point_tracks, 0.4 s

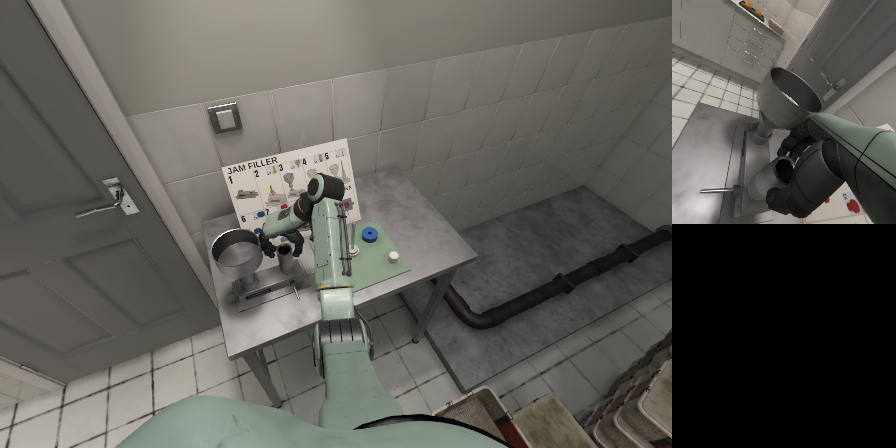R -149 78 886, -1 67 75, -99 -9 7, 49, tips 20 22 149, 30 90 150, 8 90 150, -13 48 80. Base. Head 45 48. Camera 853, 0 -67 -74
0: (277.6, 222.4, 0.797)
1: (294.9, 251.4, 0.884)
2: (271.3, 249.2, 0.888)
3: (0.020, 0.022, 0.149)
4: (0.030, 0.090, 0.150)
5: (0.008, 0.090, 0.150)
6: (-0.013, 0.048, 0.080)
base: (0.000, 0.000, 0.000)
head: (0.779, 0.837)

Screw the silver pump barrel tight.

0: (277.9, 222.6, 0.795)
1: (294.2, 251.7, 0.882)
2: (272.5, 249.8, 0.886)
3: (0.020, 0.026, 0.149)
4: (0.030, 0.085, 0.150)
5: (0.008, 0.086, 0.150)
head: (0.777, 0.837)
